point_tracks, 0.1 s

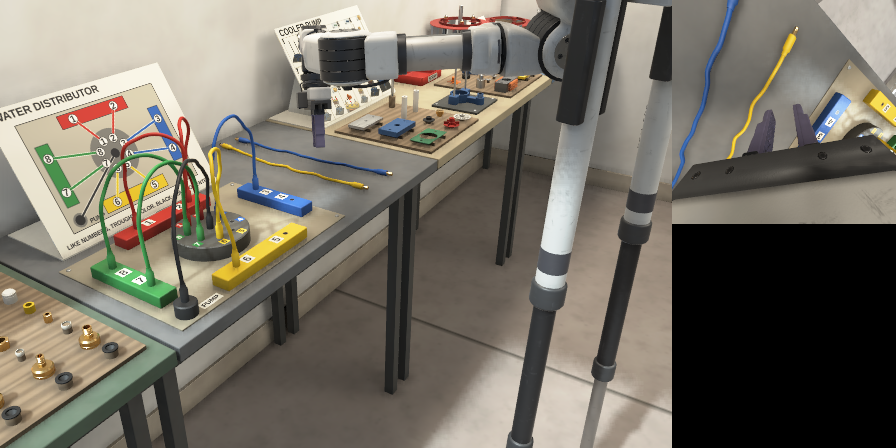R -39 -187 1501, 4 98 18, 18 17 -97, 27. Base. Camera 641, -2 -88 -47
0: (315.5, 87.2, 1.479)
1: (316.4, 140.4, 1.524)
2: (319.6, 141.4, 1.479)
base: (0.000, 0.000, 0.000)

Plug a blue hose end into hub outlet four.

0: (317.7, 88.2, 1.488)
1: (325.2, 140.4, 1.534)
2: (326.1, 141.6, 1.489)
